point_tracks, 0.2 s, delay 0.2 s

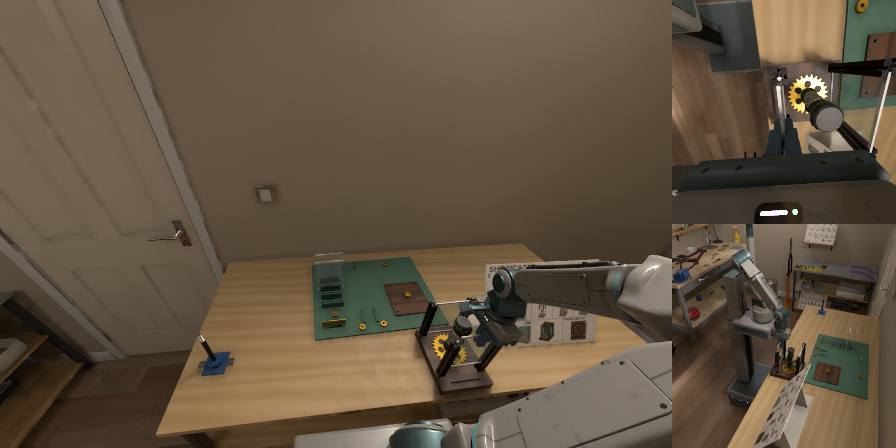R 394 319 613, 0 83 55, -11 -55 83, 2. Base. Camera 810, 0 -83 -55
0: (496.6, 312.9, 0.547)
1: (481.5, 343.6, 0.604)
2: (476.3, 335.6, 0.623)
base: (0.000, 0.000, 0.000)

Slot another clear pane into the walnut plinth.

0: (490.6, 321.2, 0.567)
1: (476.6, 350.2, 0.624)
2: (472.0, 343.0, 0.641)
